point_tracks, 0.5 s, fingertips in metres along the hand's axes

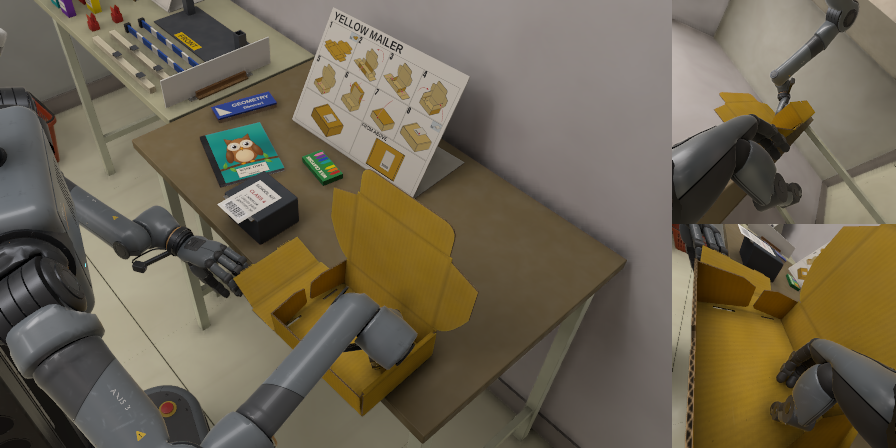R 73 232 1158, 3 70 71, 6 -71 70, 27, tips 15 24 123, 25 66 123, 6 69 124, -15 71 121. L -217 136 1316, 61 75 26, -60 23 77, 46, tips 17 -15 123, 26 -78 125, 6 -77 125, -15 -79 121. Base. Camera 1833, 0 -69 -72
0: (375.8, 310.7, 1.073)
1: (374.6, 361.5, 1.142)
2: (375.1, 339.3, 1.175)
3 thumb: (0.015, 0.024, 0.123)
4 index: (0.025, 0.066, 0.123)
5 middle: (0.006, 0.069, 0.124)
6 ring: (-0.015, 0.071, 0.121)
10: (191.6, 245.6, 1.285)
11: (222.9, 290.7, 1.342)
12: (238.1, 286.0, 1.291)
13 thumb: (0.017, -0.015, 0.123)
14 index: (0.026, -0.078, 0.125)
15 middle: (0.006, -0.077, 0.125)
16 ring: (-0.015, -0.079, 0.121)
base: (0.000, 0.000, 0.000)

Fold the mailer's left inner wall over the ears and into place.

0: (375.8, 317.0, 1.083)
1: (373.6, 367.0, 1.152)
2: (374.0, 344.4, 1.186)
3 thumb: (0.017, 0.025, 0.123)
4 index: (0.025, 0.070, 0.125)
5 middle: (0.006, 0.070, 0.124)
6 ring: (-0.015, 0.072, 0.121)
10: (210.7, 216.8, 1.214)
11: (236.7, 266.5, 1.277)
12: (254.6, 264.8, 1.226)
13 thumb: (0.017, -0.016, 0.123)
14 index: (0.026, -0.079, 0.125)
15 middle: (0.006, -0.079, 0.124)
16 ring: (-0.016, -0.078, 0.121)
base: (0.000, 0.000, -0.001)
